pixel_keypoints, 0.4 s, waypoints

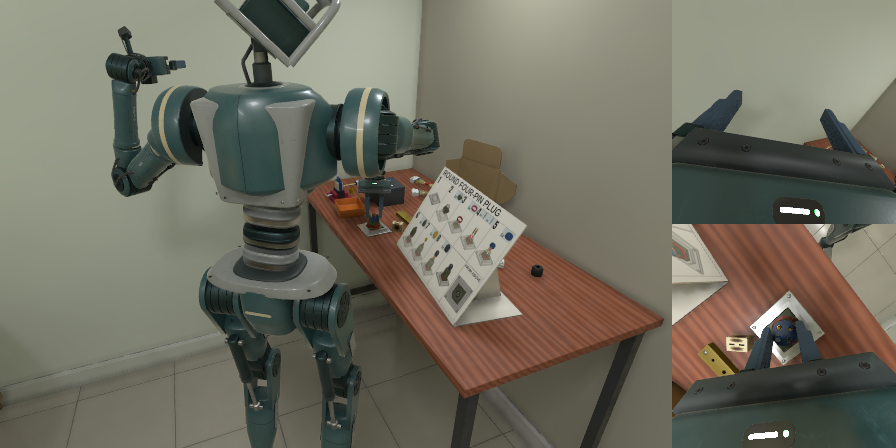R 131 -32 1406, -3 100 8, -99 -4 14, 33. L -511 -468 1197, 8 -39 92, 100 -1 -9, 110. Base. Camera 674, -3 -89 -46

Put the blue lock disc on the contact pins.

R538433500546485500527484501 L306265501348261501306264501 B500500500
